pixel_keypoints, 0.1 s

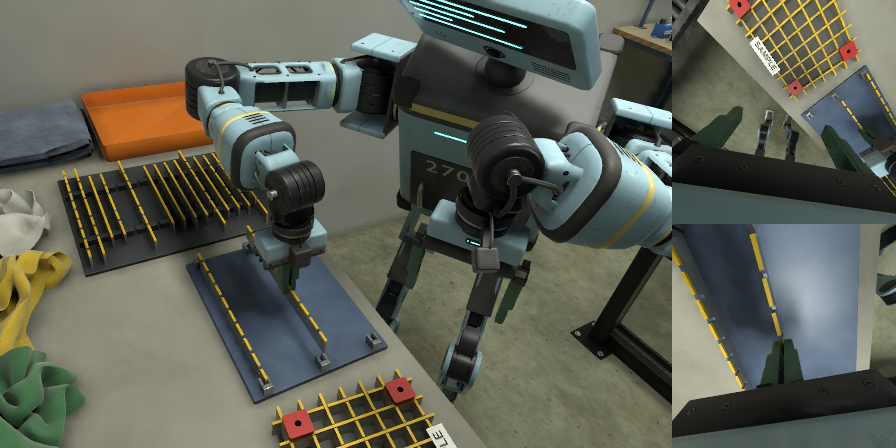R -86 107 921, -11 78 61, 86 -23 46, 3. L 157 93 683, -10 79 61, -90 -33 28, 110. Base. Camera 730, 10 -79 -61

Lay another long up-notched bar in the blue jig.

R455514500446592505454588502 L643496500 B500500500
